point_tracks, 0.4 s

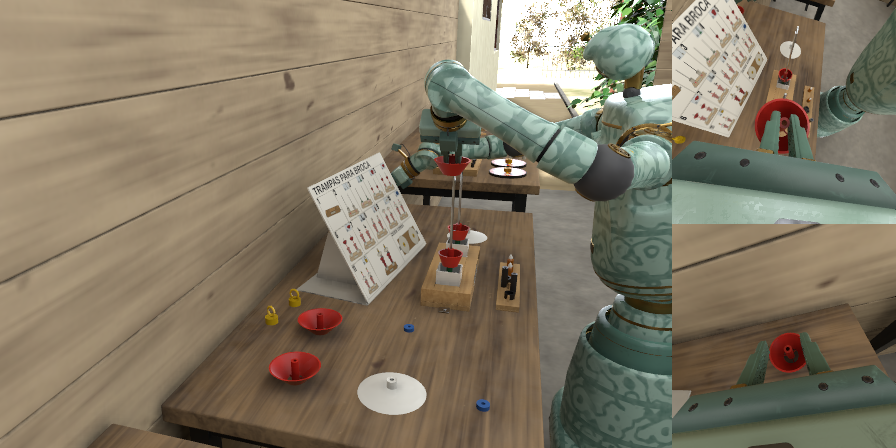R 143 -116 1879, -75 51 42, 31 -30 90, 44. L 238 -138 1128, 21 48 85, 95 9 -29, 13. Base. Camera 1344, -2 -94 -33
0: (405.4, 169.7, 1.828)
1: (374.7, 191.3, 1.850)
2: (379.2, 186.7, 1.908)
10: (449.3, 117.6, 1.025)
11: (459.6, 155.7, 1.123)
12: (443.4, 154.8, 1.132)
base: (0.000, 0.000, 0.000)

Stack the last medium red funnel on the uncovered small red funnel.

0: (403.1, 176.6, 1.836)
1: (373.1, 197.6, 1.864)
2: (376.7, 193.7, 1.910)
10: (451.4, 116.4, 1.053)
11: (460.7, 153.6, 1.151)
12: (446.1, 152.9, 1.160)
